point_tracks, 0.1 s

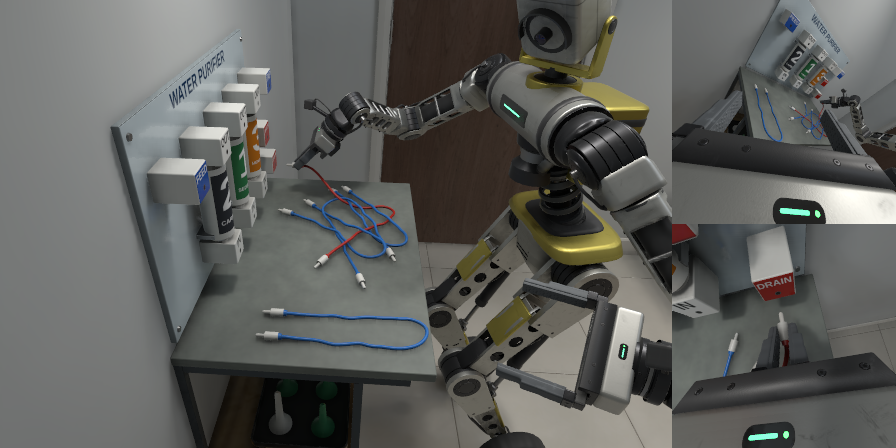R -97 -162 1193, -68 58 44, 6 -55 83, 13. L 230 129 563, -86 -23 46, 45 -78 44, 110. Base. Camera 616, 1 -83 -55
0: (329.1, 131.4, 1.140)
1: (297.5, 164.7, 1.179)
2: (299.1, 159.1, 1.207)
10: (631.1, 362.8, 0.507)
11: (533.0, 282.9, 0.591)
12: (504.8, 374.8, 0.534)
base: (0.000, 0.000, 0.000)

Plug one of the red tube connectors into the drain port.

0: (329.1, 131.4, 1.140)
1: (297.9, 163.6, 1.184)
2: (298.8, 160.2, 1.201)
